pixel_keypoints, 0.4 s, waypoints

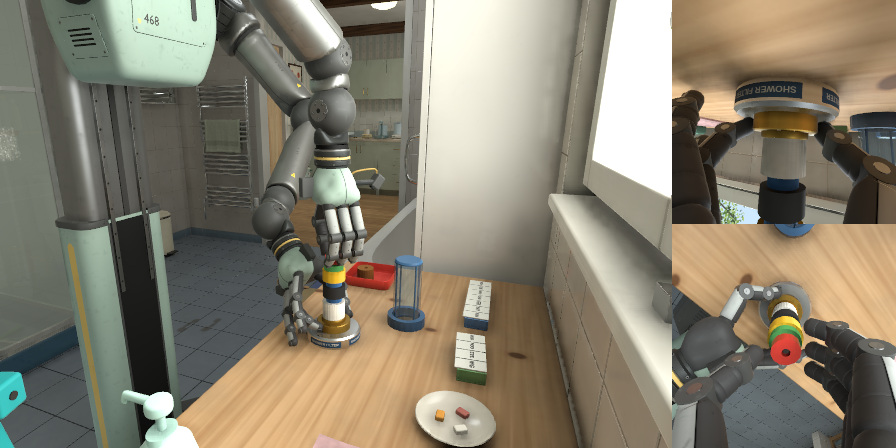R -5 47 700, 1 97 26, 47 22 -85, 38, tips 0 -29 145, 23 27 147, 0 27 146, -23 26 146. L -10 168 735, 53 75 -40, 74 -18 65, 52, tips 0 37 144, 23 -78 145, 0 -33 146, -23 -78 145. Base. Camera 385, 0 -97 -25

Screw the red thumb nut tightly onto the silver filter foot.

R495438501491535492502546510t500508500i500492500m500493500r500493500 L460560501504630496480647509t500468490i500500500m500545481r500500500 B500499500
